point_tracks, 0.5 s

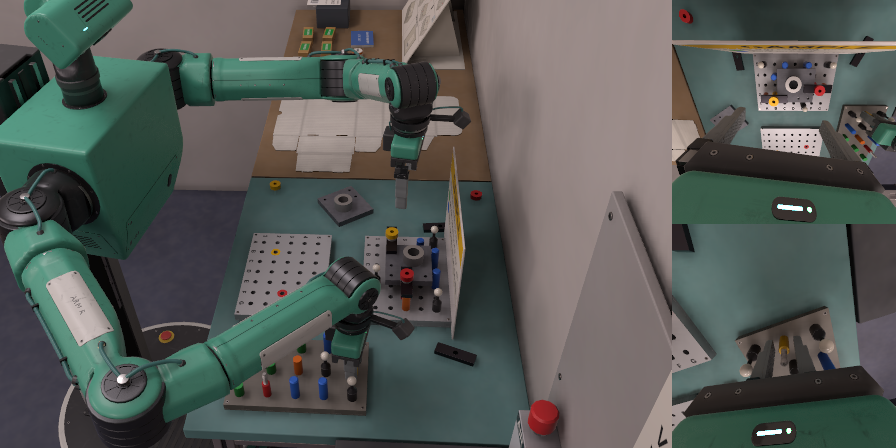R 31 252 1202, 3 75 66, -24 65 -72, 28. L 134 -79 1277, 3 75 66, -24 65 -72, 110. Camera 1886, -3 -75 -66
0: (351.5, 320.5, 1.123)
1: (355.5, 353.8, 1.219)
2: (349.4, 375.4, 1.185)
10: (408.5, 128.2, 1.197)
11: (399.8, 202.9, 1.230)
12: (411.2, 161.5, 1.324)

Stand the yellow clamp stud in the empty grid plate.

0: (351.2, 320.8, 1.122)
1: (353.5, 360.3, 1.209)
2: (351.0, 369.3, 1.194)
10: (408.4, 128.2, 1.197)
11: (399.8, 203.0, 1.230)
12: (411.2, 161.5, 1.324)
